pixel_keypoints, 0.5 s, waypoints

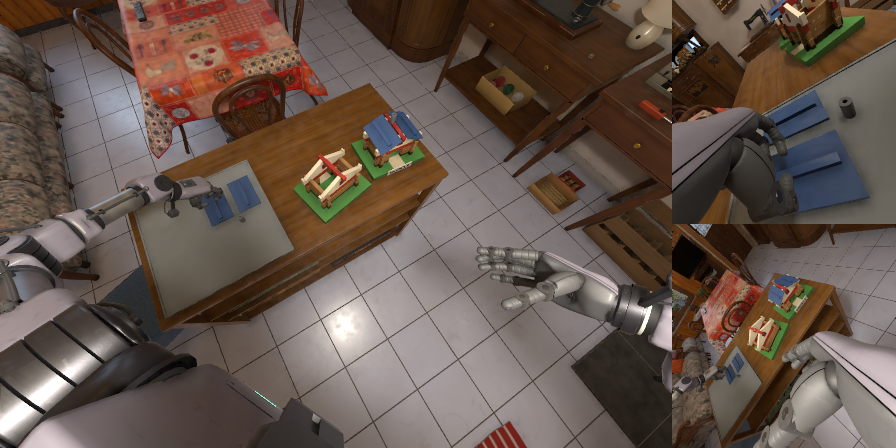R 270 89 405, -94 15 30, 18 -52 83, 96, tips 15 -12 123, 26 105 124, 5 106 125, -16 106 122, -40 102 103. L -455 -81 881, 0 36 93, -71 65 -26, 11, tips 16 -28 109, 23 -65 110, 5 -44 74, -11 -40 66, -27 -38 60. Base. Head 30 69. Camera 837, 0 -36 -93

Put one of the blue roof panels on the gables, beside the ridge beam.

R746567500t500500500r500500500 L363447536377474534383469530t500498500i500502500m500500500r500501500l500500500 B500500500
